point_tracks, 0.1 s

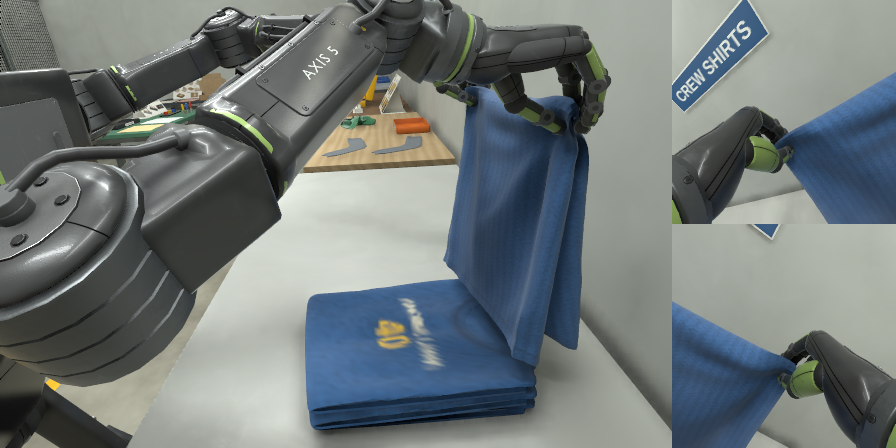R 237 -109 409, 61 67 43, 79 -56 -24, 3, tips 12 43 122, 22 60 126, 4 61 127, -13 52 122, -27 53 109. L 220 -201 624, 61 73 30, -79 59 15, 0, tips 19 -44 122, 22 -62 126, 4 -58 125, -12 -53 121, -27 -54 109. Base. Camera 503, -8 -91 -41
0: (512.7, 17.6, 0.357)
1: (549.0, 126.3, 0.412)
2: (569.4, 112.7, 0.406)
3: (0.012, 0.043, 0.122)
4: (0.022, 0.060, 0.126)
5: (0.004, 0.061, 0.127)
6: (-0.013, 0.052, 0.122)
7: (-0.027, 0.053, 0.109)
10: (432.1, 32.3, 0.587)
11: (466.5, 102.2, 0.625)
12: (477.2, 94.0, 0.622)
13: (0.019, -0.044, 0.122)
14: (0.022, -0.062, 0.126)
15: (0.004, -0.058, 0.125)
16: (-0.012, -0.053, 0.121)
17: (-0.027, -0.054, 0.109)
base: (0.000, 0.000, 0.000)

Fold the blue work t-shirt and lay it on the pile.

0: (531.8, 19.8, 0.359)
1: (569.7, 124.9, 0.413)
2: (587.6, 112.4, 0.408)
3: (0.019, 0.068, 0.109)
4: (0.020, 0.040, 0.118)
5: (0.005, 0.047, 0.121)
6: (-0.013, 0.051, 0.121)
10: (444.0, 33.5, 0.589)
11: (479.7, 101.7, 0.626)
12: (490.1, 93.4, 0.623)
13: (0.019, -0.068, 0.109)
14: (0.020, -0.040, 0.117)
15: (0.005, -0.049, 0.121)
16: (-0.013, -0.053, 0.121)
